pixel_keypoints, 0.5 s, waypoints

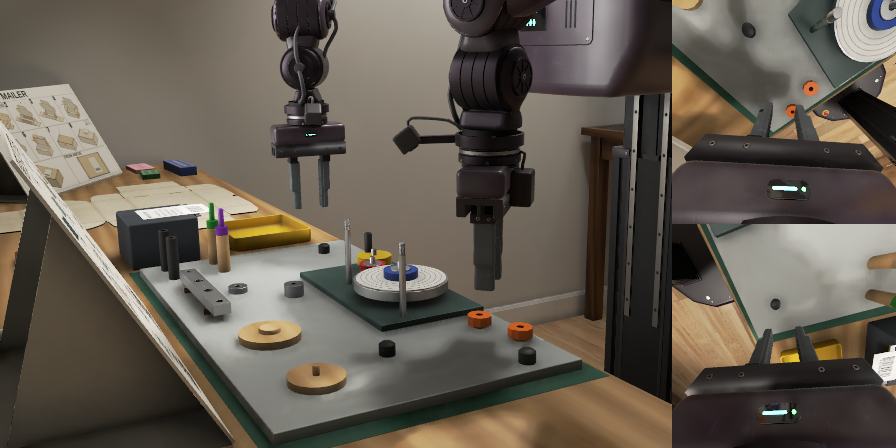R -41 -39 1277, 3 97 22, -97 8 -22, 32. L 163 53 858, 3 97 23, 35 -23 91, 32. Base. Camera 342, -3 -97 -23

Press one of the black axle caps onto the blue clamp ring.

R470350499 L692483444693642447687667443 B500500500
